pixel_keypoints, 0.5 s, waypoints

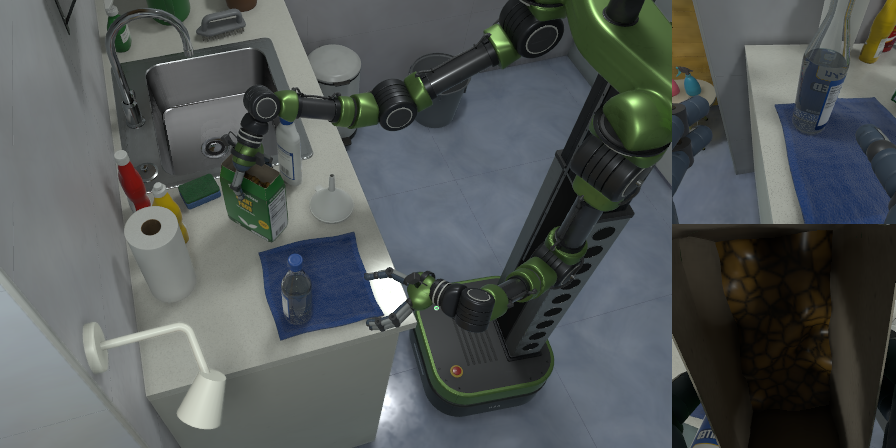R -215 -105 1598, -1 58 82, 55 -68 49, 77, tips 0 -47 145, 12 47 147, -12 47 147. L 84 174 1423, -94 22 25, -3 -82 58, 107, tips 0 63 146, 12 -61 147, -12 -61 147. Camera 2462, 1 -58 -82

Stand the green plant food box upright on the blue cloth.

R416393491412456493430424490t500521498i500483499m500483499 L586597500533574501537651498t500500500i500499500m500499500
